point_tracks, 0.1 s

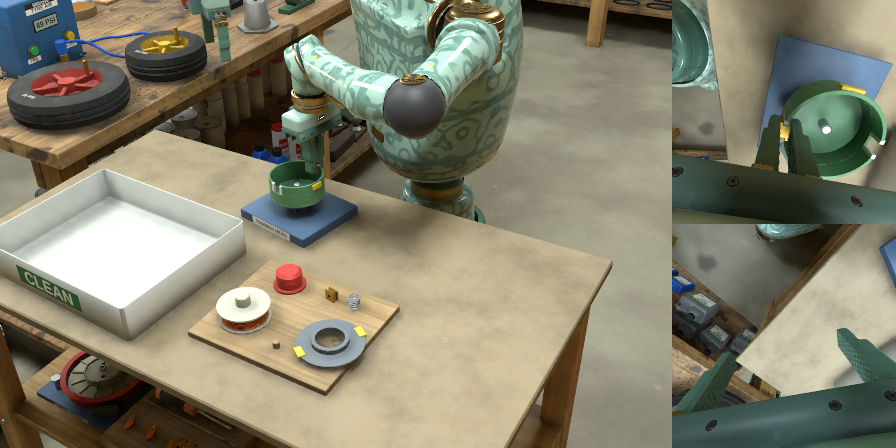R -247 -369 1644, 4 83 55, 40 49 -78, 110. L -41 -112 1509, 3 84 55, -68 42 -60, 10. Base. Camera 826, -4 -83 -55
0: (208.4, -12.7, 1.577)
1: (207.5, 35.3, 1.694)
2: (225.0, 55.2, 1.593)
10: (310.2, 106.3, 1.443)
11: (307.9, 167.1, 1.500)
12: (318.7, 161.2, 1.517)
base: (0.000, 0.000, 0.000)

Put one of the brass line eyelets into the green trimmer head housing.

0: (208.4, -12.7, 1.577)
1: (207.4, 35.4, 1.694)
2: (224.9, 55.3, 1.593)
10: (310.1, 107.1, 1.444)
11: (305.4, 169.0, 1.496)
12: (320.8, 160.7, 1.522)
